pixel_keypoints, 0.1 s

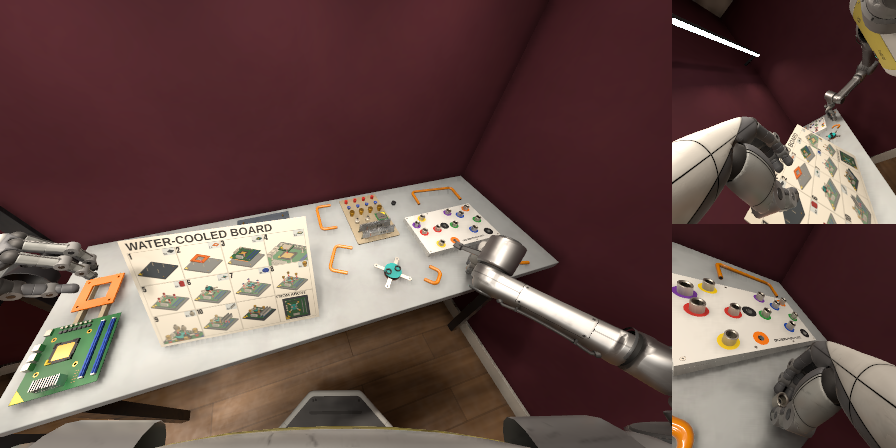R 446 141 741, 0 68 73, 64 -56 53, 16, tips 16 34 134, 26 67 135, 7 65 135, -11 44 71. L -449 96 388, 43 42 80, -72 70 2, 29, tips 15 -28 134, 26 -73 135, 7 -74 135, -11 -44 71. Base. Camera 1459, 0 -68 -73

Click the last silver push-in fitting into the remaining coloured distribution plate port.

R651529500632566504634558496t500499500i500496500m500495500r500500499 L129550500231597500253564500t500500500i500500500m500500500r500500500 B500500500
